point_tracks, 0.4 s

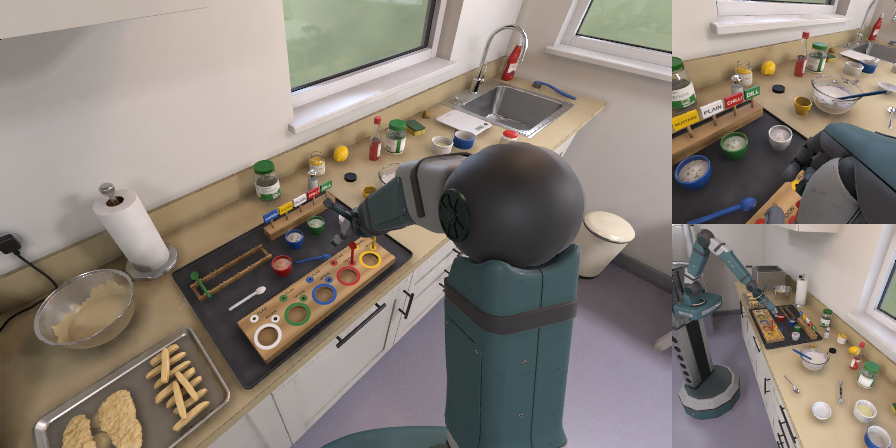R 8 30 826, -51 54 67, 44 -50 74, 18, tips 17 22 107, 17 67 108, 6 43 74. Base. Head -2 44. Camera 752, 0 -71 -70
0: (365.0, 208.1, 0.746)
1: (335.0, 238.5, 0.812)
2: (341.4, 230.7, 0.840)
3: (0.017, 0.022, 0.107)
4: (0.017, 0.067, 0.108)
5: (0.006, 0.043, 0.074)
base: (0.000, 0.000, 0.000)
head: (-0.028, 0.776)

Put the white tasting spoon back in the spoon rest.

0: (313.7, 211.2, 0.723)
1: (296.8, 250.7, 0.784)
2: (298.9, 240.7, 0.811)
3: (0.017, 0.025, 0.107)
4: (0.018, 0.064, 0.107)
5: (0.006, 0.044, 0.074)
